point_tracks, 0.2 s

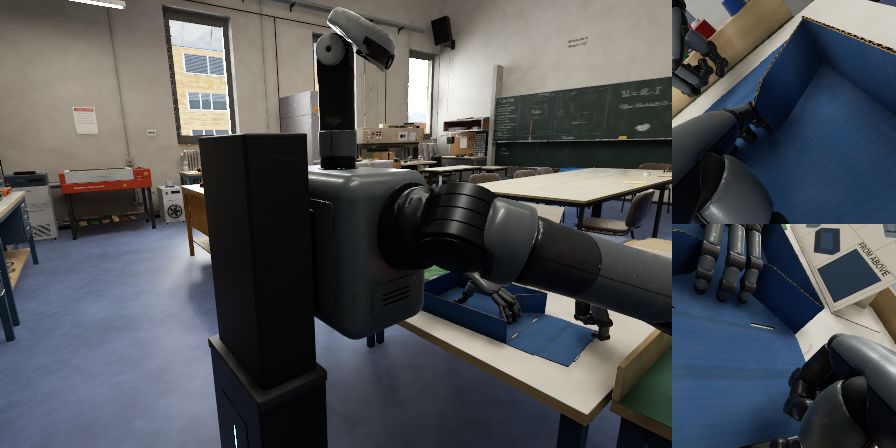R 616 265 886, 1 97 22, -2 -22 97, 1, tips 17 22 107, 24 36 73, 6 44 75, -13 40 67. L 425 261 1050, 4 98 21, -64 -14 75, 96, tips 17 37 106, 32 -130 106, 6 -131 108, -20 -131 104. Base. Camera 1292, -2 -98 -22
0: (594.2, 285.4, 0.859)
1: (589.9, 333.6, 0.875)
2: (583.9, 329.2, 0.896)
3: (0.017, 0.022, 0.107)
4: (0.024, 0.036, 0.073)
5: (0.006, 0.044, 0.075)
6: (-0.013, 0.040, 0.067)
10: (483.8, 273.7, 1.024)
11: (463.6, 306.7, 1.093)
12: (501.6, 319.7, 1.006)
13: (0.017, 0.037, 0.106)
14: (0.032, -0.130, 0.106)
15: (0.006, -0.131, 0.108)
16: (-0.020, -0.131, 0.104)
base: (0.000, 0.000, 0.000)

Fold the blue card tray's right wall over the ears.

0: (594.9, 291.5, 0.861)
1: (590.6, 339.5, 0.878)
2: (584.7, 335.1, 0.898)
3: (0.018, 0.023, 0.107)
4: (0.024, 0.036, 0.072)
5: (0.006, 0.044, 0.074)
6: (-0.013, 0.040, 0.066)
10: (484.1, 276.6, 1.025)
11: (463.1, 308.9, 1.095)
12: (501.0, 322.8, 1.008)
13: (0.018, 0.035, 0.108)
15: (0.006, -0.124, 0.112)
